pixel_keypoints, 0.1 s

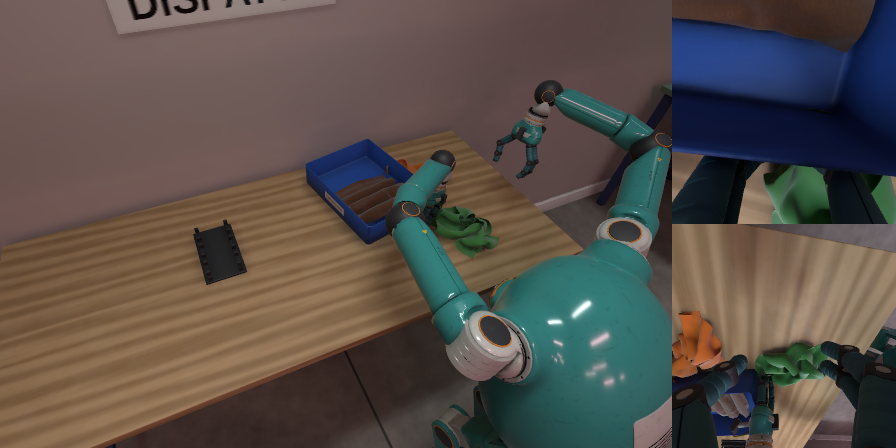R 543 -183 1288, -21 77 60, 56 60 -57, 80, tips 0 -49 145, 12 48 146, -12 48 146. L 301 -16 1346, -1 68 73, 77 -46 44, 1, tips 0 9 146, 12 -11 147, -12 -8 148. Base. Camera 977, 1 -69 -72

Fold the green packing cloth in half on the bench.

R690360500658398502685425498t500500500i500500500m500501500 L597451502591490500589493503t500499499i500507499m500507499 B500500500
